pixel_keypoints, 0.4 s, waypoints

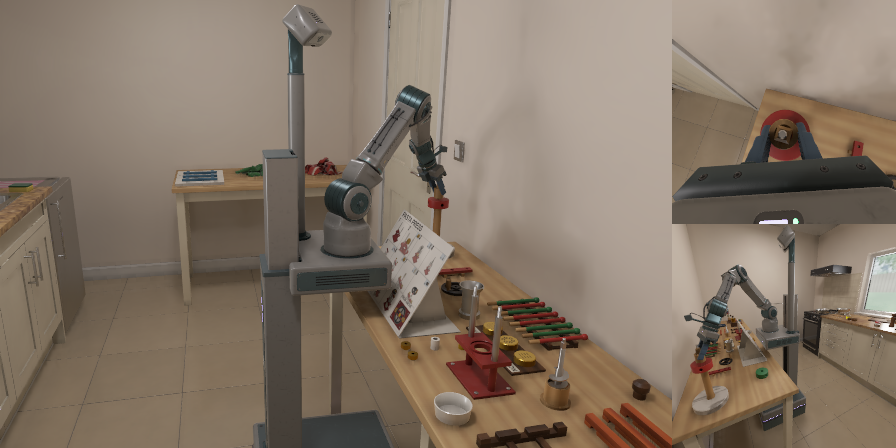R 413 -135 2184, 42 75 51, 55 24 -80, 35. Base. Camera 760, 1 -96 -29

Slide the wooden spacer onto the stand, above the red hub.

R592415501598449498605453503 B500500500
